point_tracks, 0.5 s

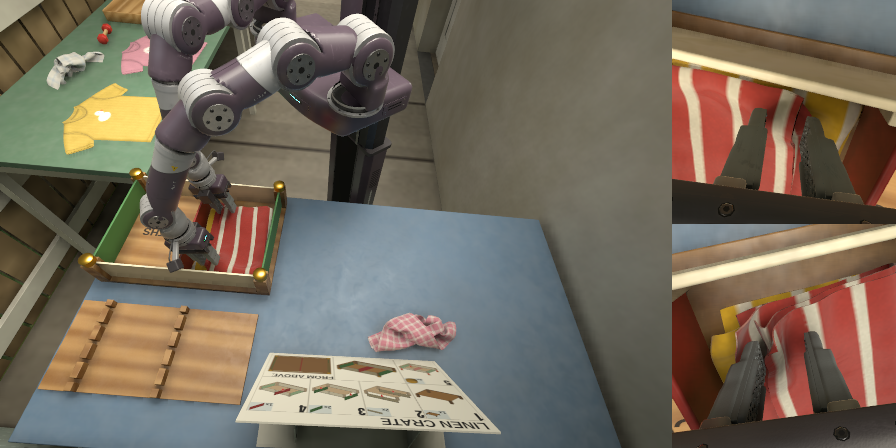R -336 -50 947, 16 56 81, 98 -3 -18, 34. L -348 96 849, 16 56 82, -99 3 17, 30. Base. Camera 1644, 6 -55 -83
0: (205.0, 180.4, 0.849)
1: (216.8, 207.1, 0.952)
2: (233.1, 206.4, 0.942)
10: (183.4, 234.9, 0.751)
11: (199.4, 258.2, 0.853)
12: (216.0, 258.0, 0.844)
base: (0.000, 0.000, 0.000)

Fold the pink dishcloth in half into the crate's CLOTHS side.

0: (210.4, 167.5, 0.803)
1: (213.0, 195.4, 0.904)
2: (231.5, 197.0, 0.904)
10: (190.1, 223.9, 0.705)
11: (196.3, 248.6, 0.805)
12: (215.4, 250.2, 0.805)
